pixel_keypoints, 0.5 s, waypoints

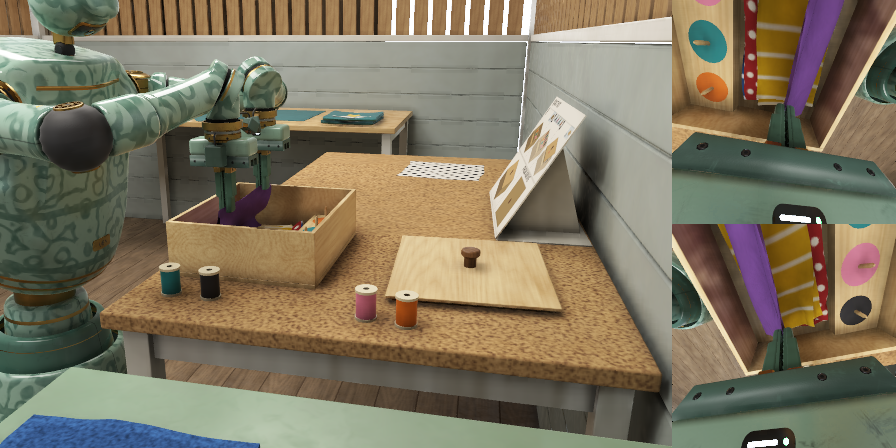R -197 -34 1100, 1 96 28, 97 6 -23, 2. L -153 -85 1265, 1 96 29, -97 -7 24, 2. Base. Camera 1202, 0 -96 -29

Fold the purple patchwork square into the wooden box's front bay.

R401392502401490502409491503 L436370501434456500441456502 B500500500
